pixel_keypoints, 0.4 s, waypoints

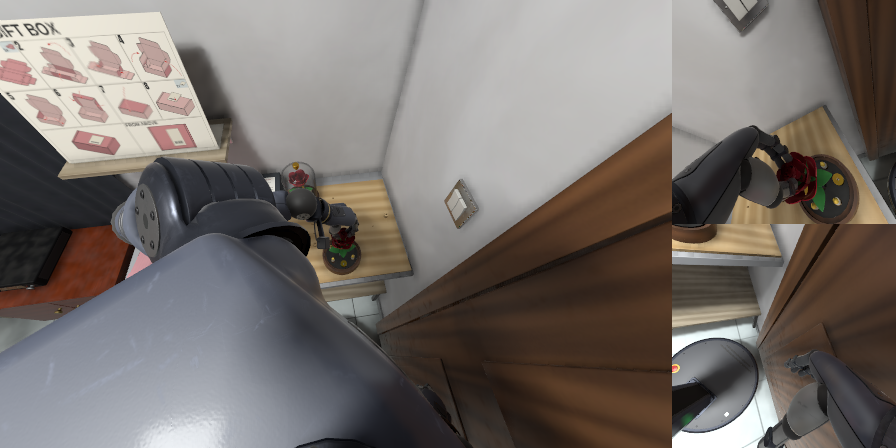R 183 474 570, -34 68 65, 60 -38 71, 96, tips 15 -12 123, 21 106 124, 4 106 125, -13 107 122, -28 104 102. L 22 32 700, 0 50 87, -94 30 -17, 21, tips 16 -29 125, 23 -65 125, 7 -65 126, -10 -42 58, -22 -41 53. Base. Head 51 60. Camera 1623, 0 -50 -87

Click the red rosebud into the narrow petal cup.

R600764500 L507484507502517508510513504t501492498i500503499m500504498r500499500l500500500 B500500500 E499500
